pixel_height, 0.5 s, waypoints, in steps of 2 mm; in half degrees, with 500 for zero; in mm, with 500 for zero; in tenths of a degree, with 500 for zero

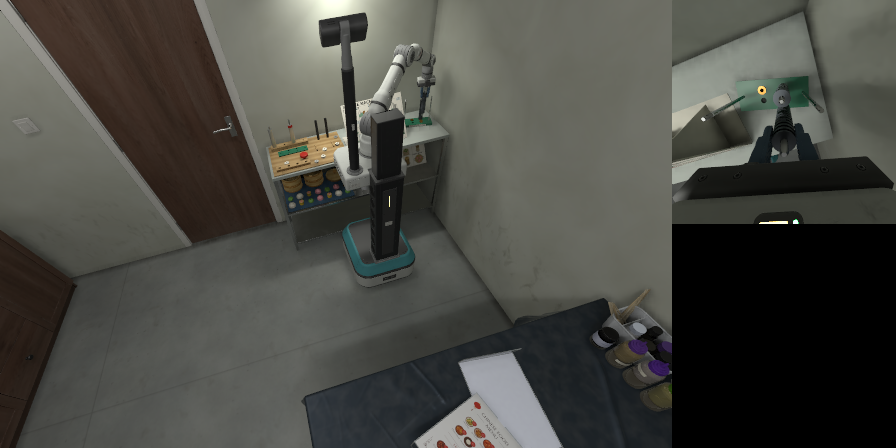R 499 995 2006, 0 100 0, 100 0 2, 29. Base. Camera 2014, -8 74 67, 99 11 0

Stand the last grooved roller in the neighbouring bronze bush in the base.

R423099493500500500471
